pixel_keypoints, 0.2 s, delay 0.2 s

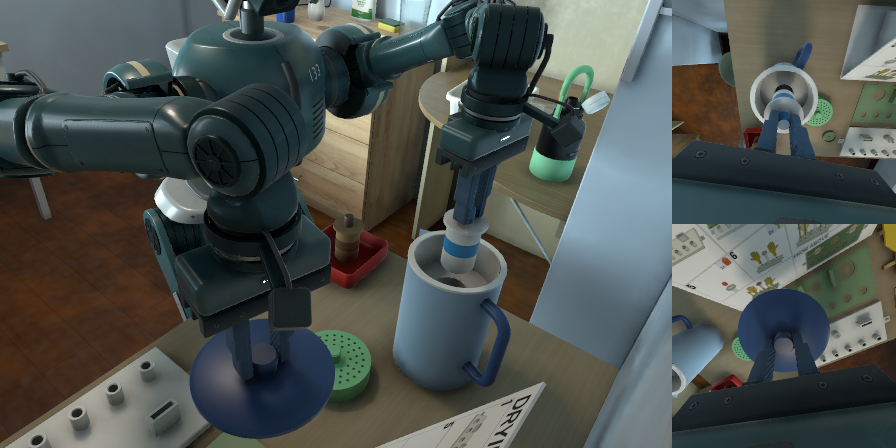R -66 114 466, -4 81 58, -81 31 -49, 26. L 165 -18 652, -4 82 58, -76 35 -54, 17. Base. Camera 1387, 5 -82 -58

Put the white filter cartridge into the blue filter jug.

R419532500435684486415698514 L641408555618534556627525541 B500500500
